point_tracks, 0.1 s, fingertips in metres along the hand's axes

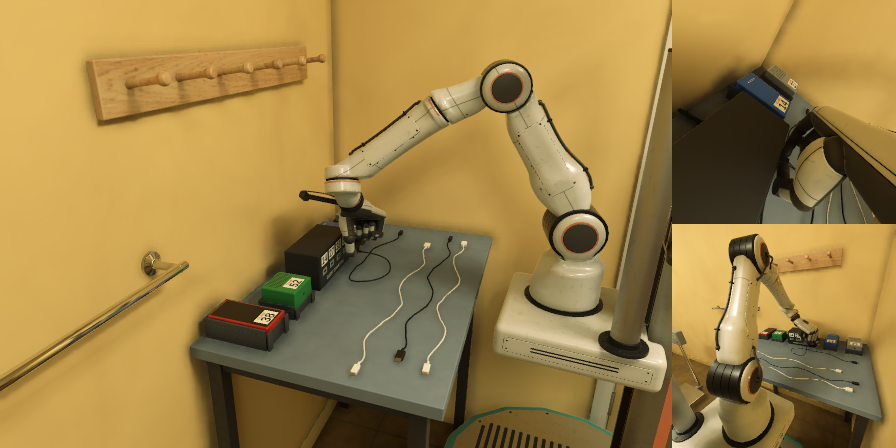R 57 83 1403, 4 93 38, 39 -36 85, 2, tips 24 50 154, 26 82 156, 9 64 89, -15 61 79, -31 60 72. Base. Camera 620, -2 -93 -36
0: (354.1, 212.7, 1.358)
1: (353.8, 253.9, 1.394)
2: (356.5, 250.7, 1.412)
3 thumb: (0.024, 0.050, 0.154)
4 index: (0.026, 0.082, 0.156)
5 middle: (0.009, 0.064, 0.089)
6 ring: (-0.015, 0.061, 0.079)
7 little: (-0.031, 0.060, 0.072)
base: (0.000, 0.000, 0.000)

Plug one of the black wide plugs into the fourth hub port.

0: (352.3, 212.3, 1.361)
1: (352.1, 253.3, 1.397)
2: (354.5, 250.4, 1.414)
3 thumb: (0.028, 0.076, 0.140)
4 index: (0.031, 0.058, 0.141)
6 ring: (-0.015, 0.062, 0.079)
